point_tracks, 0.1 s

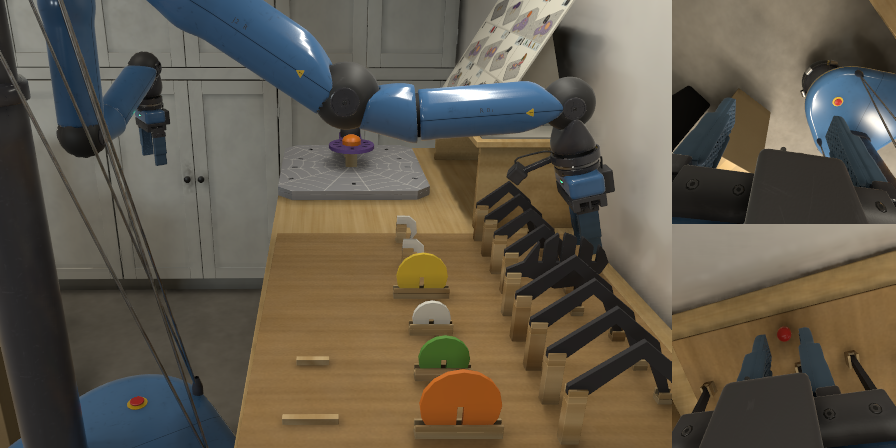R 393 27 1013, 27 90 35, -6 38 -92, 31. L -468 -177 1670, -1 92 39, 54 33 -77, 94. Base. Camera 470, 1 -92 -38
0: (576.5, 169.0, 0.971)
1: (582.1, 233.7, 1.037)
2: (591.8, 246.9, 0.990)
10: (148.2, 108.1, 1.623)
11: (160.5, 159.9, 1.626)
12: (146.1, 148.9, 1.714)
base: (0.000, 0.000, 0.000)

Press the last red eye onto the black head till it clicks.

0: (573.4, 181.4, 0.979)
1: (579.1, 244.8, 1.045)
2: (588.7, 258.6, 0.998)
10: (148.2, 108.0, 1.623)
11: (160.6, 159.8, 1.626)
12: (146.1, 148.8, 1.714)
